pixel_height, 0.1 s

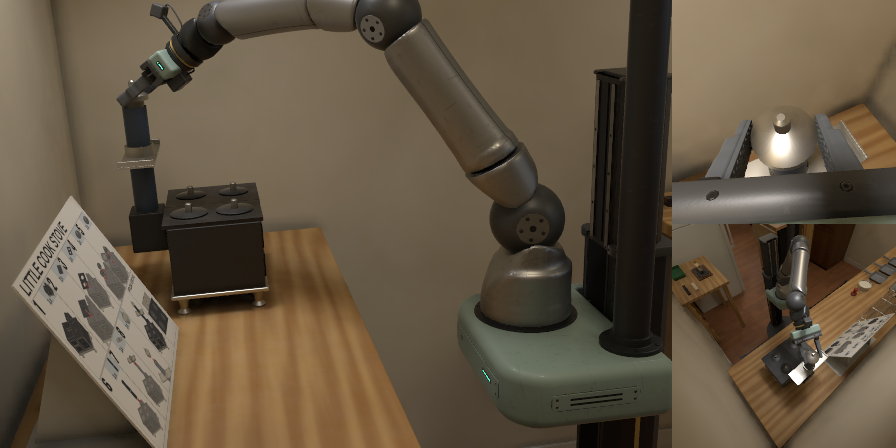R -392 210 1529, -81 57 16, 20 1 98, 55. Base. Camera 606, -2 30 95, 100 5 0

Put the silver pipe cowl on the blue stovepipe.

R132100389500500500490 B500500500
